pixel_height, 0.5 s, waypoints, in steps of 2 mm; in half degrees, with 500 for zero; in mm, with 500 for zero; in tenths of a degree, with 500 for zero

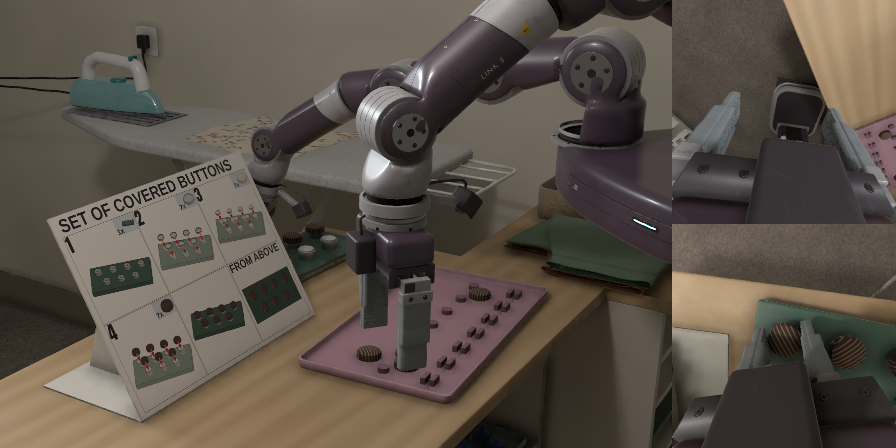R -168 679 1785, -28 96 8, 26 0 97, 37. L 58 464 985, 0 100 0, -32 0 95, 94. Base. Camera 1503, 0 33 94, 100 0 0

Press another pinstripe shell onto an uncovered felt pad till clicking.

R243253412500500500514 L390334520 B500500500
